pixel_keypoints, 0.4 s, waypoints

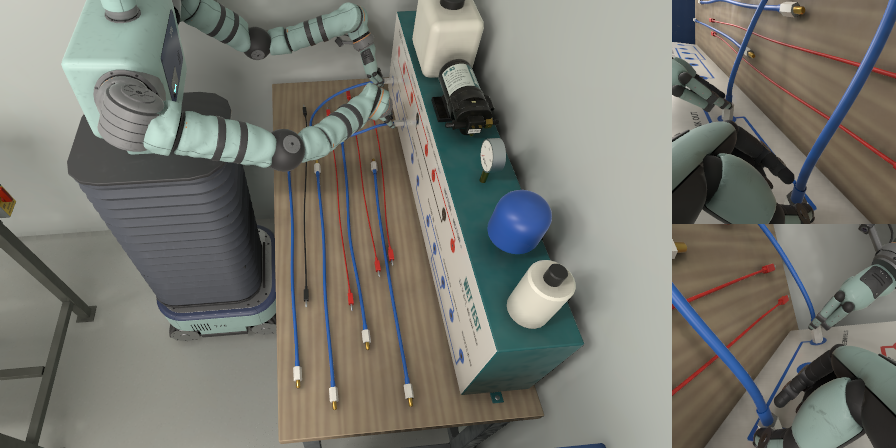R 160 -297 1331, 50 46 73, -8 -82 57, 13, tips 13 22 104, 13 57 105, 5 37 61. L 140 -450 1440, 54 27 80, -10 -92 38, 12, tips 13 -22 104, 13 -57 105, 5 -36 62. Base. Camera 1011, 0 -57 -82

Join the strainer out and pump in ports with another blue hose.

R533299487552345490550336487t500500500i500500500m500500502 L522246489540271491541286488t500500500i500500500m500500500 B500500500
